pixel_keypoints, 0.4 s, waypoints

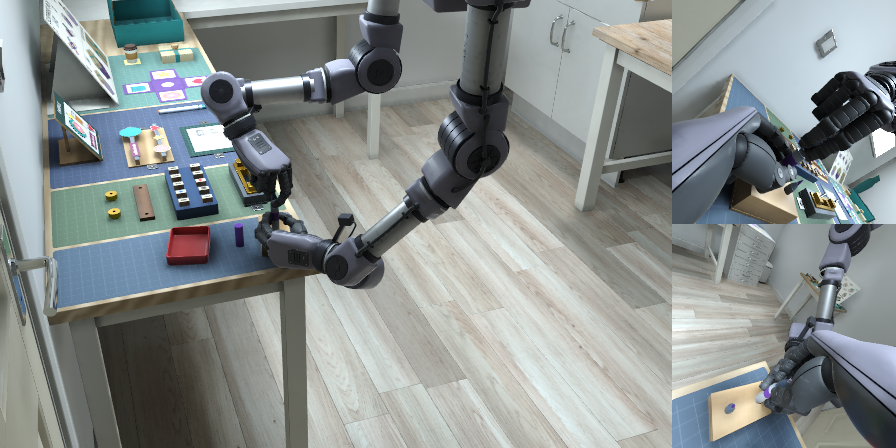R -122 -51 1467, -1 85 53, 81 32 -49, 7, tips 18 37 124, 22 60 126, 5 57 124, -12 43 56, -28 39 52. L -120 -11 1485, -34 -50 80, 94 -17 29, 10, tips 15 -33 125, 21 -58 125, 5 -58 124, -12 -43 55, -28 -40 51. Base. Camera 854, 1 -85 -53

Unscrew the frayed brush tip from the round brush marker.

R435376500435453505440465496t500497500i500503500m500503500r500499500l500500500 L456539500444489499434492501t504471488i499515494m500510496r500500500l500500500
